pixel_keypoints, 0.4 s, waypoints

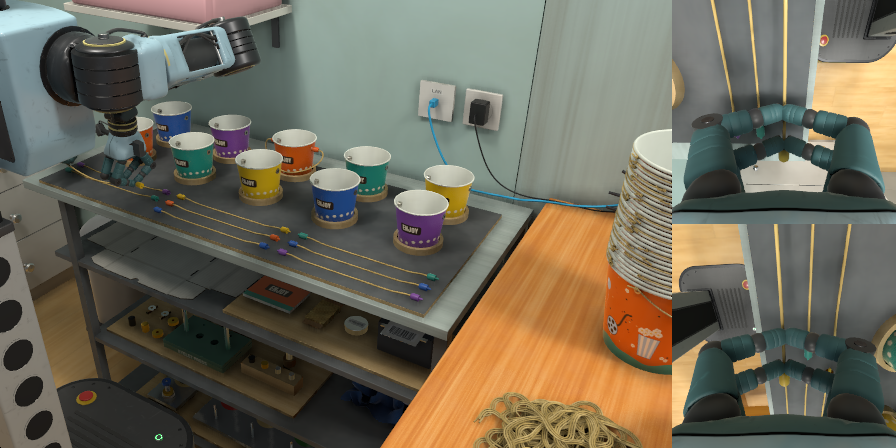R -463 -86 1462, -8 83 55, 55 -42 72, 0, tips 19 -4 111, 19 7 111, -19 7 110, -19 -7 110. L -646 -141 1555, 8 88 46, -51 43 -74, 0, tips 19 4 110, 19 -7 111, -19 -7 110, -19 7 110. Base. Camera 707, 1 -87 -50

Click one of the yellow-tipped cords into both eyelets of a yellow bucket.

R298356475302428486311424482t500505497i500492494m500494496r500506496 L220327473236400482243393482t500496496i500507495m500504497r500495497 B500500500
